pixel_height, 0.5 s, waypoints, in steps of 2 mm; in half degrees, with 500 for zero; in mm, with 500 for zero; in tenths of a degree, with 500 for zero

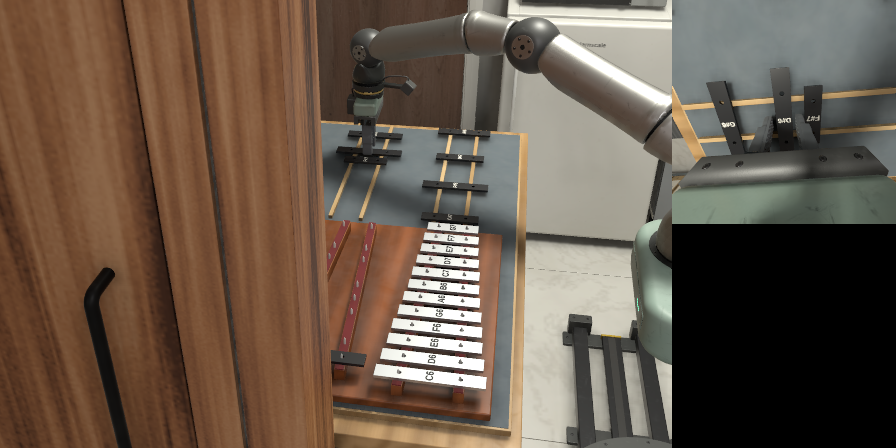R 50 815 1622, 0 100 0, -20 0 -98, 32. Base. Camera 1714, -2 53 85, 100 3 0

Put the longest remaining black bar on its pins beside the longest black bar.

R368148445 B500500500
